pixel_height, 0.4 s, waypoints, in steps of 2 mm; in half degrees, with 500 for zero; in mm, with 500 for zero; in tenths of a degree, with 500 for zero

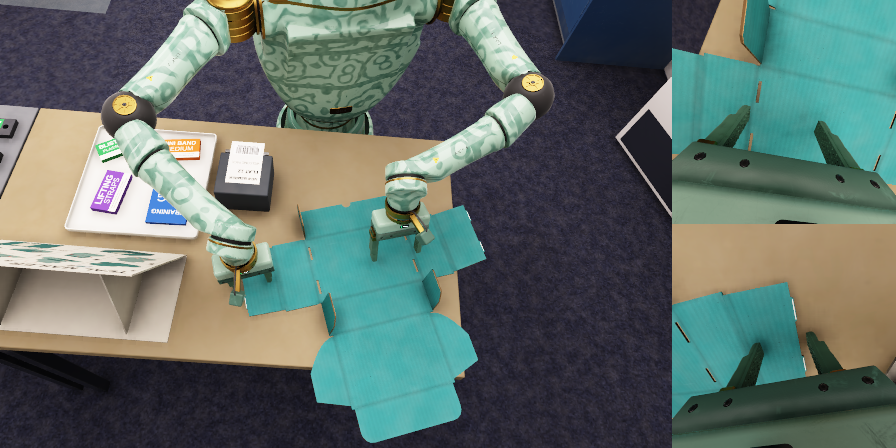R -118 970 368, 8 100 1, -96 8 -25, 61. L 193 949 437, 6 97 -25, -97 0 -23, 90. Base. Camera 1745, 6 88 46, 100 -6 0

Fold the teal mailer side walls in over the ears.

R265277387498500499499 L395250398500500500500 B500500500
